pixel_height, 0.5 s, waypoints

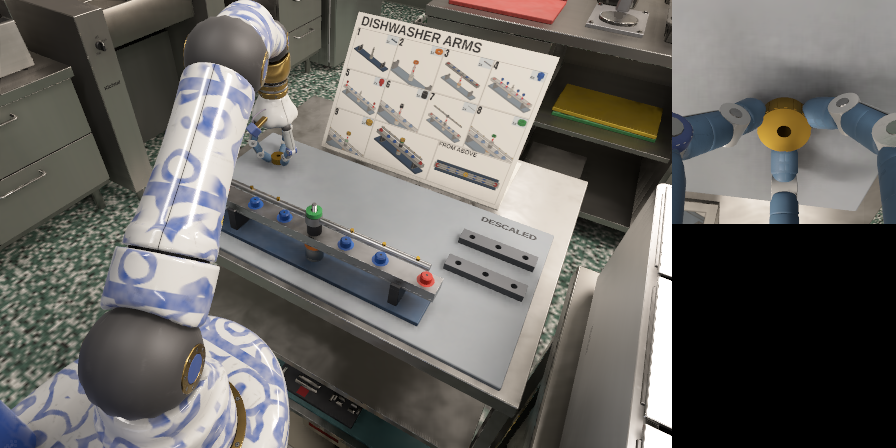R -111 574 829, 1 100 0, -63 0 77, 25, tips 0 -21 146, 19 11 145, -17 10 145. Base. Camera 598, 2 68 73, 100 -3 0

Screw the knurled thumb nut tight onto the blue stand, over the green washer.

R277149040500499500485t500507497i491495496m508495496 B500500500
